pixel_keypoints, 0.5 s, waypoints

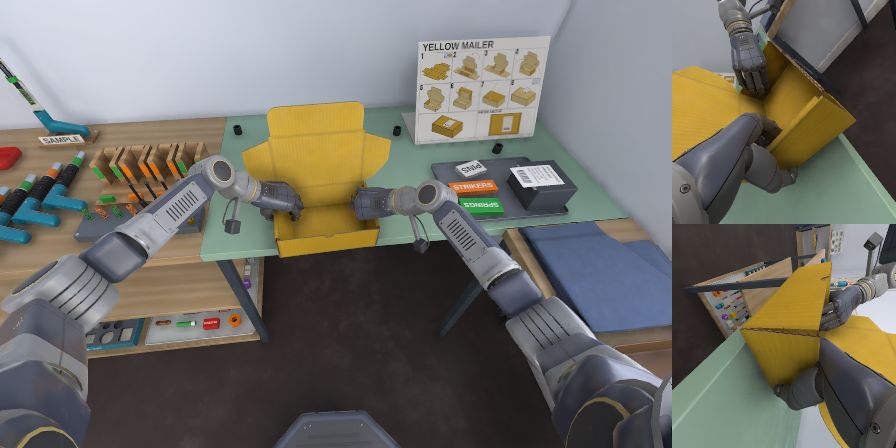R 77 -42 822, -8 -9 99, -99 13 -7, 3, tips 14 34 124, 19 52 125, 4 52 124, -13 52 122, -28 51 110. L -139 -18 799, -3 38 92, -99 12 -9, 34, tips 15 -22 124, 21 -73 125, 3 -70 125, -13 -72 122, -28 -74 109. Base. Camera 1400, 0 -62 -78

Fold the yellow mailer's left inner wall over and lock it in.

R536487513529480510524481511t505535483i501482491m501492496r501496498l502498499 L440456502440489503453488501t501490498i500505499m501503500r500505500l501505500 B500500500
